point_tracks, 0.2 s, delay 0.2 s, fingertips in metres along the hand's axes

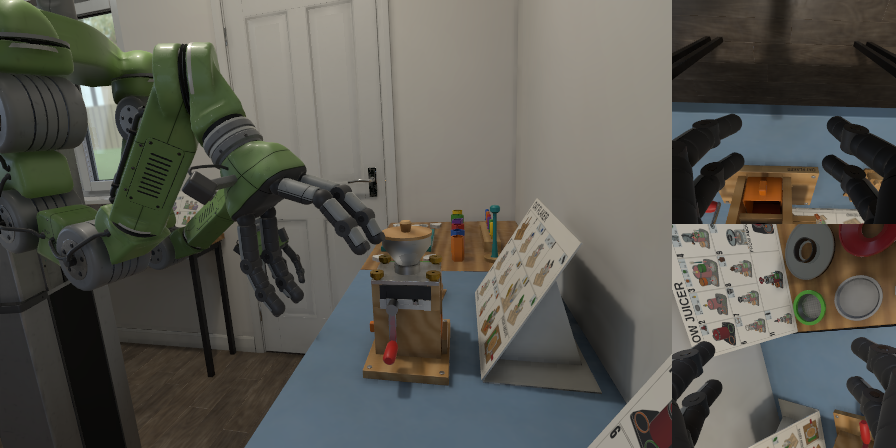R -15 47 432, 58 81 -11, -66 54 52, 112, tips 18 -64 147, 18 63 147, -18 63 147, -18 -64 147. L -113 147 981, 38 92 12, 26 -23 94, 69, tips 19 42 146, 18 -43 147, -18 -43 147, -18 42 147. Base. Camera 466, -8 -97 -21
0: (255.8, 176.1, 0.445)
1: (364.5, 234.7, 0.398)
2: (282.7, 296.8, 0.466)
3 thumb: (0.018, -0.064, 0.147)
4 index: (0.018, 0.063, 0.147)
5 middle: (-0.018, 0.063, 0.147)
6 ring: (-0.018, -0.064, 0.147)
10: (266.7, 238.9, 0.967)
11: (293.7, 278.8, 1.023)
12: (279.6, 292.7, 0.940)
13 thumb: (0.019, 0.042, 0.146)
14 index: (0.018, -0.043, 0.147)
15 middle: (-0.018, -0.043, 0.147)
16 ring: (-0.018, 0.042, 0.147)
base: (0.000, 0.000, 0.000)

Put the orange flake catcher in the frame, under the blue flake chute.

0: (257.0, 176.8, 0.445)
1: (366.0, 235.6, 0.397)
2: (283.6, 297.6, 0.466)
4 index: (0.018, 0.064, 0.147)
5 middle: (-0.018, 0.064, 0.147)
10: (265.3, 238.6, 0.970)
11: (291.9, 278.5, 1.026)
12: (277.7, 292.4, 0.943)
13 thumb: (0.019, 0.043, 0.146)
